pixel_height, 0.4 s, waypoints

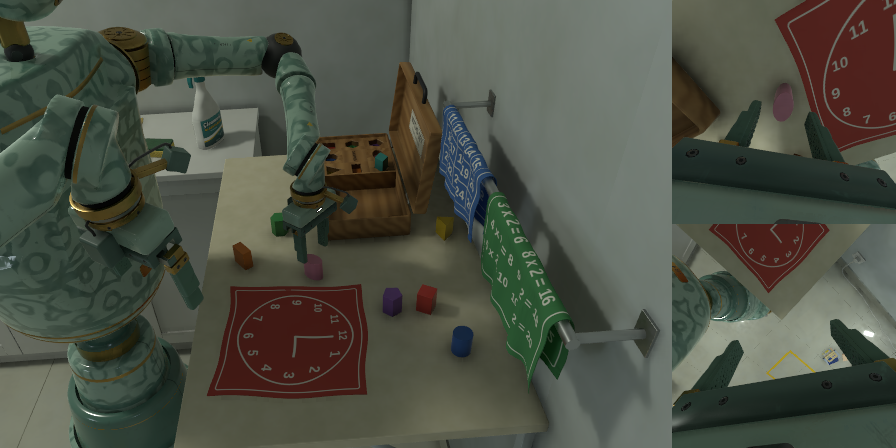R -234 455 500, 9 98 15, 86 0 -51, 110. L -73 729 886, -1 100 0, -61 0 -79, 56. Base. Camera 805, -2 60 80, 100 4 0

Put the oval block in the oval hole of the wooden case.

R155279351 L312259041499499499500 B500500500
